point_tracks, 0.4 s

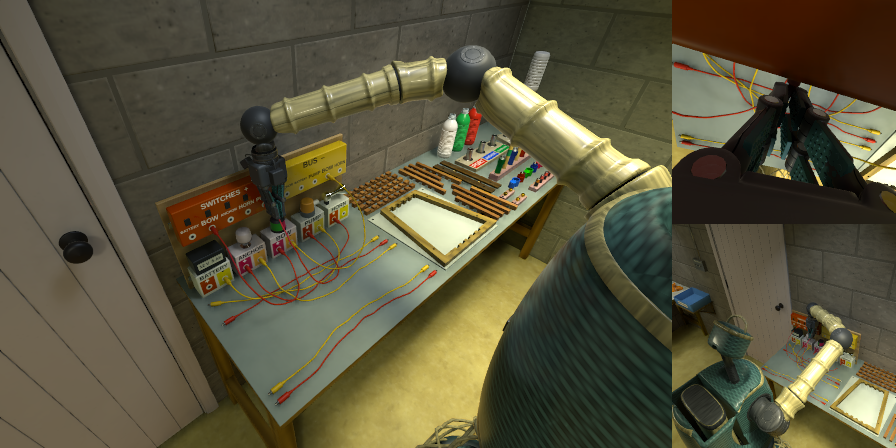R -164 -39 921, 6 82 57, 74 -42 53, 5. Camera 762, 1 -78 -63
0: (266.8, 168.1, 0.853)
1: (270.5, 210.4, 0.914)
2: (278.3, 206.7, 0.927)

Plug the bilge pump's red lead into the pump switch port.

0: (264.0, 165.8, 0.861)
1: (268.6, 207.2, 0.925)
2: (274.7, 204.3, 0.936)
